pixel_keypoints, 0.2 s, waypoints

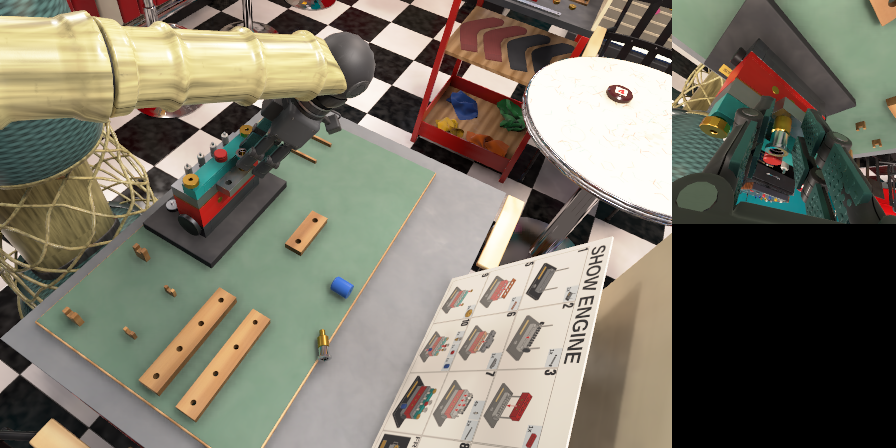R -137 -116 766, -64 45 62, 1 81 -58, 29. Base. Camera 724, 10 -59 -80

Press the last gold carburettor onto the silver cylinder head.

R460325485 B500500500
